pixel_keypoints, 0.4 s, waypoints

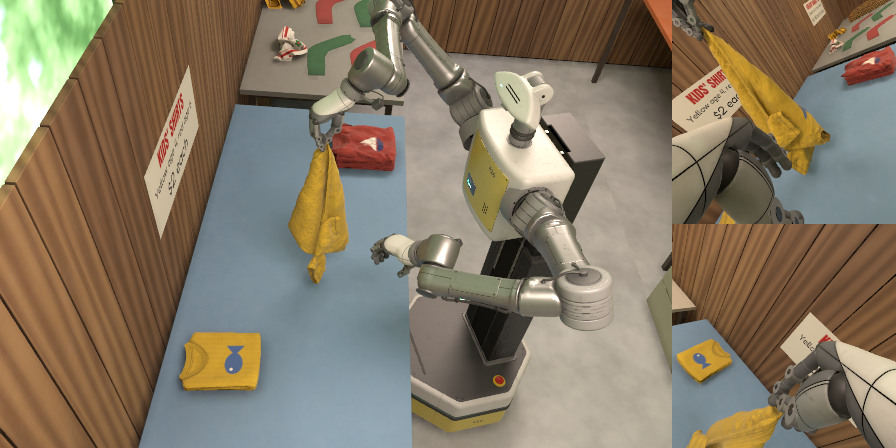R -26 -209 1564, -5 67 74, -97 14 -19, 0, tips 21 62 128, 29 62 137, 5 45 129, -11 52 132. L 151 107 1607, -14 58 80, 67 65 -35, 47, tips 13 -19 134, 25 -82 136, 7 -82 135, -12 -83 131. Base. Camera 1590, 4 -67 -74

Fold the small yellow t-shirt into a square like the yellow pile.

R499324501501380500493380503t502525482i491471486m500499499r500501500 L566529497563578497548556496t500500500i500501500m500501500r500501500 B500500500
